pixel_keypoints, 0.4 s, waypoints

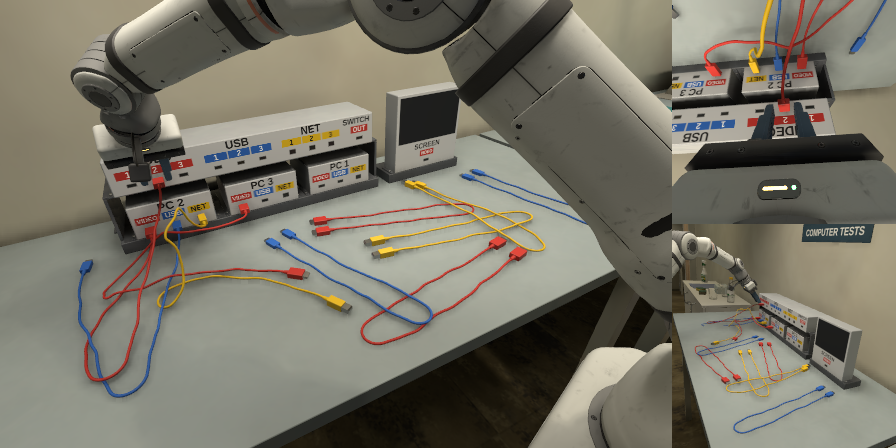R -313 -85 633, -22 41 88, -90 27 -35, 28. Camera 412, -5 -85 -53

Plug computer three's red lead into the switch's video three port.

R296348422339415436309422446
